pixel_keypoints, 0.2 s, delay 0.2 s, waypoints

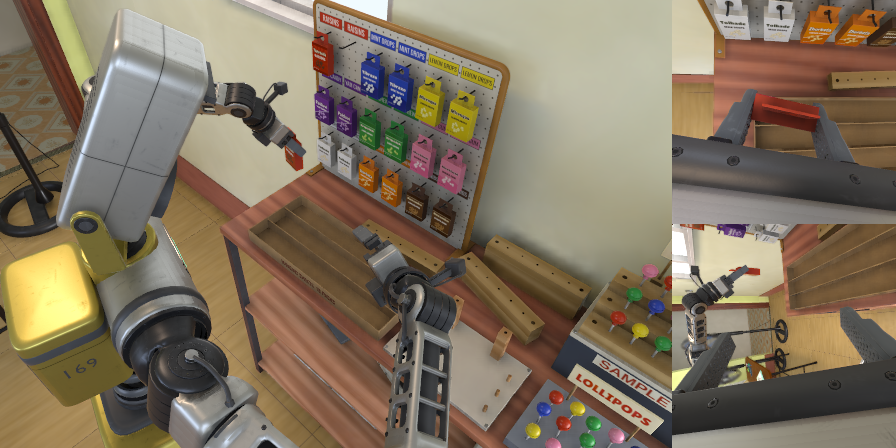R 71 61 858, -24 -26 94, 50 79 35, 110. L -106 -199 1260, 49 34 80, 56 58 -59, 55. Base. Camera 1002, -1 -71 -70

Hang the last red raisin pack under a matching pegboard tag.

R565589500521507501557595499 L450272463485322471469306466 B500500500
